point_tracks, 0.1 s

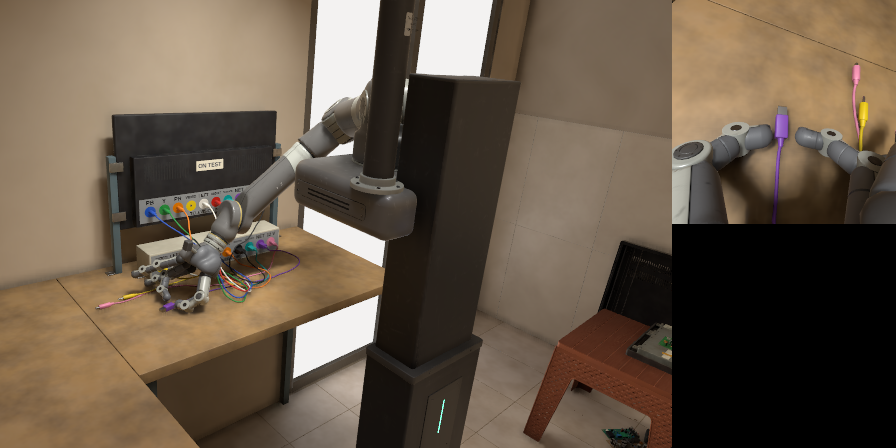R -423 202 1323, -53 80 -29, -81 -38 44, 23, tips 0 -24 158, 30 124 157, 0 22 160, -30 125 157. Base. Camera 675, 8 -94 -33
0: (198.3, 263.6, 1.358)
1: (175.6, 305.9, 1.314)
2: (164.2, 298.3, 1.333)
3: (0.000, -0.024, 0.158)
4: (0.030, 0.124, 0.157)
5: (0.000, 0.022, 0.160)
6: (-0.030, 0.125, 0.157)
base: (0.000, 0.000, 0.000)

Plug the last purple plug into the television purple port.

0: (198.9, 265.9, 1.359)
1: (174.9, 307.3, 1.317)
2: (165.9, 301.2, 1.333)
3: (0.000, -0.020, 0.158)
5: (0.000, 0.018, 0.160)
6: (-0.030, 0.124, 0.157)
